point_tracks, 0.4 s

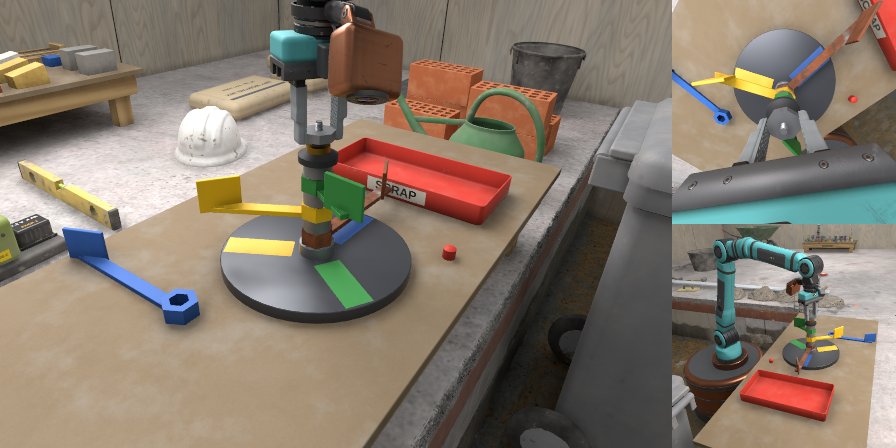R -22 -120 632, -4 86 50, 90 -19 40, 40. Base. Camera 618, 3 -86 -50
0: (319.8, 31.7, 0.572)
1: (296.1, 133.0, 0.620)
2: (338.5, 127.5, 0.644)
base: (0.000, 0.000, 0.000)

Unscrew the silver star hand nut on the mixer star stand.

0: (319.4, 32.0, 0.572)
1: (289.2, 133.5, 0.619)
2: (344.4, 127.6, 0.646)
